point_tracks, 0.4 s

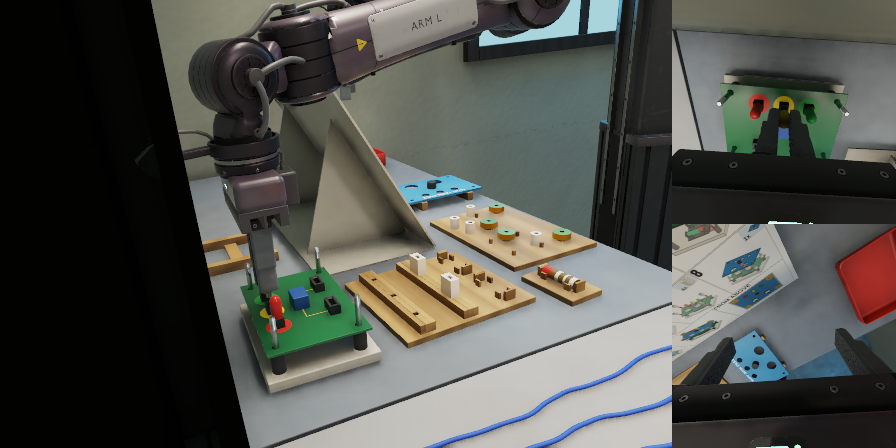R 25 -275 1023, 9 93 36, 10 -37 92, 110. L -76 57 537, 9 93 35, -33 -30 89, 10. Base. Camera 322, -9 -93 -36
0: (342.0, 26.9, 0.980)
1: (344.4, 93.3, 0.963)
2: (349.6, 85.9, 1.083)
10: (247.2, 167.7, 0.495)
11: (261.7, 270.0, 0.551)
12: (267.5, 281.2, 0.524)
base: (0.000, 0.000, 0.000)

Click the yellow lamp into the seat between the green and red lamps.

0: (342.3, 26.8, 0.980)
1: (344.6, 93.2, 0.963)
2: (349.8, 85.8, 1.083)
10: (250.6, 181.7, 0.501)
11: (265.4, 283.5, 0.552)
12: (269.3, 291.2, 0.534)
